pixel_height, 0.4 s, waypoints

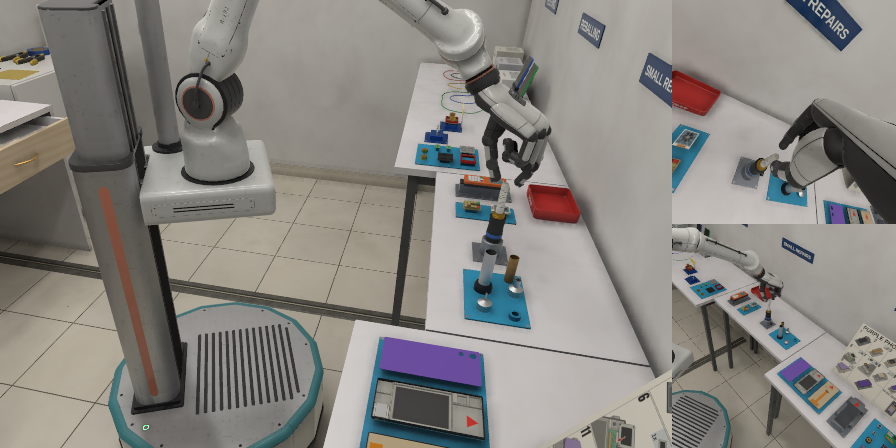R 366 422 899, 1 100 -1, 91 -1 -42, 12, tips 22 42 177, 22 90 179, 9 62 99, -14 57 90, -31 56 81. Camera 621, 1 52 85, 100 -3 0

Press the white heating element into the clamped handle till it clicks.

R508172205499499501499t500500500i500500500m499500505r500500504l501500503
